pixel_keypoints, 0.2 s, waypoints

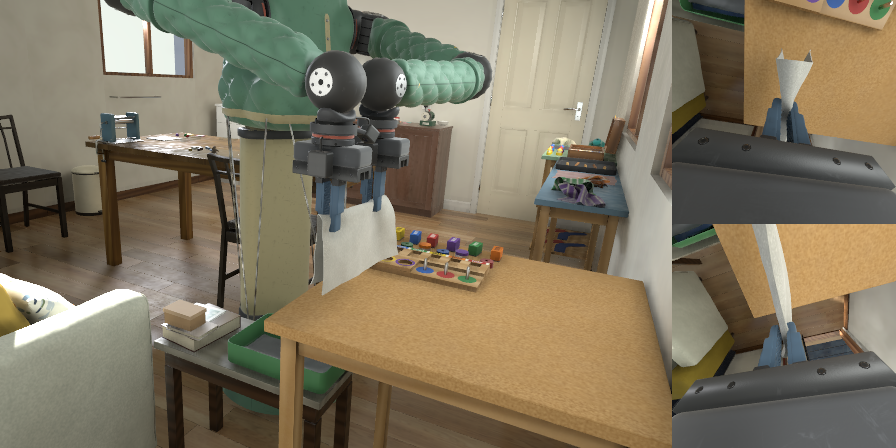R -11 -3 761, -5 96 28, 87 18 -46, 10. L 65 -37 893, -5 96 28, 87 18 -45, 9. Base. Camera 1151, 5 -96 -28

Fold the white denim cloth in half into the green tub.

R496380500486494499499499501 L539369500541470501529466499 B462468500
